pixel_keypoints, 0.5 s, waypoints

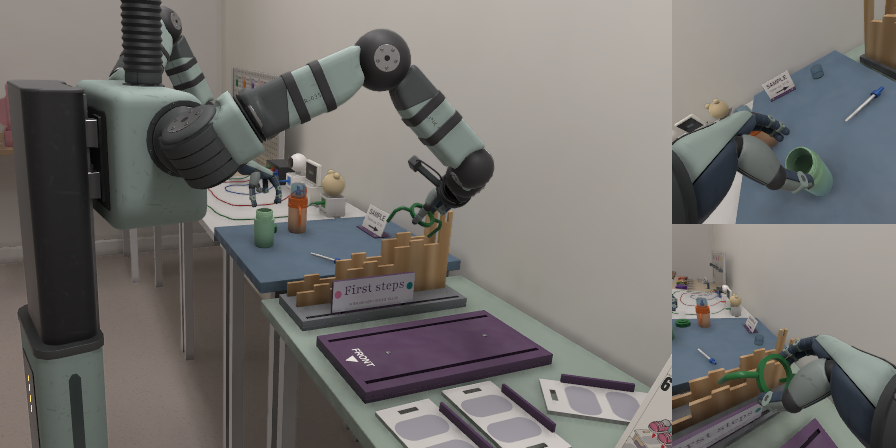R 177 -21 1222, -50 60 62, 52 -37 77, 50, tips 13 9 104, 20 72 105, 5 71 105, -8 36 46. L -182 -60 1583, 16 99 5, -76 16 -63, 59, tips 12 -1 104, 20 -73 106, 5 -74 105, -9 -35 52. Base. Camera 516, 5 -96 -28

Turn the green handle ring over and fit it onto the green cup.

R612398526583480512587464508t501518497i499492500m500491499r500500500 L444374499442440486466435476t500497500i500500500m500499500r500501503 B500500500
